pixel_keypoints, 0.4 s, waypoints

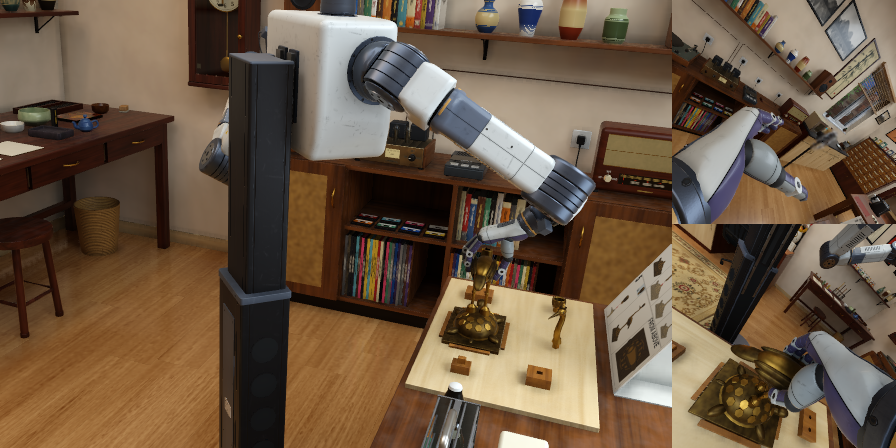R 340 108 1562, -23 90 36, -93 -31 20, 47, tips 16 18 124, 21 80 126, 4 79 126, -13 78 122, -28 88 110. L -24 -427 1922, 96 25 -11, -20 36 -91, 96, tips 15 12 123, 21 -106 124, 4 -106 125, -13 -107 122, -28 -104 102. Base. Camera 782, 6 -94 -34

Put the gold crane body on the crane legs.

R663498500668580498624557502t500474500i500521500m500521500r500520500l500511495 L450260500 B500500500
